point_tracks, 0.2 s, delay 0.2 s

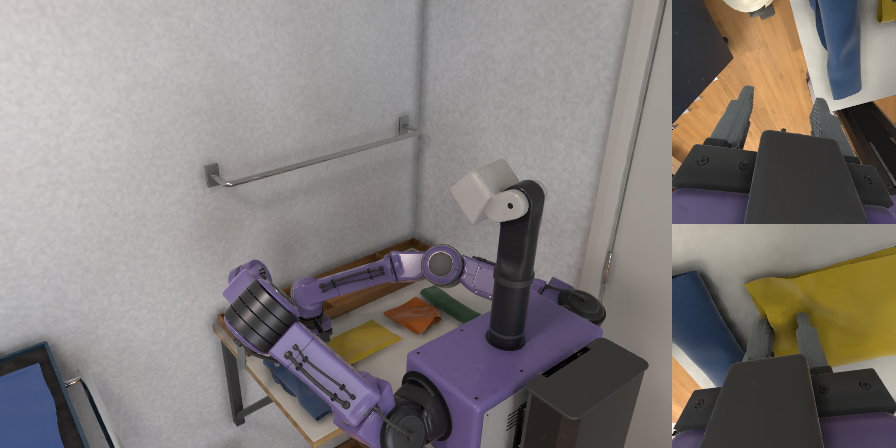R -57 353 1492, 5 88 46, 82 -30 49, 29. L -171 306 1287, 4 89 45, 100 -7 6, 64. Base. Camera 1001, -3 -89 -45
0: (309.8, 321.3, 1.437)
1: (305.2, 362.3, 1.480)
2: (320.8, 354.5, 1.504)
10: (254.0, 315.2, 1.233)
11: (277.9, 357.3, 1.290)
12: (240.6, 360.5, 1.285)
base: (0.000, 0.000, 0.000)

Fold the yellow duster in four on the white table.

0: (310.8, 322.2, 1.440)
1: (307.9, 362.3, 1.487)
2: (321.5, 355.2, 1.507)
10: (253.8, 315.0, 1.234)
11: (277.8, 357.1, 1.291)
12: (240.5, 360.3, 1.285)
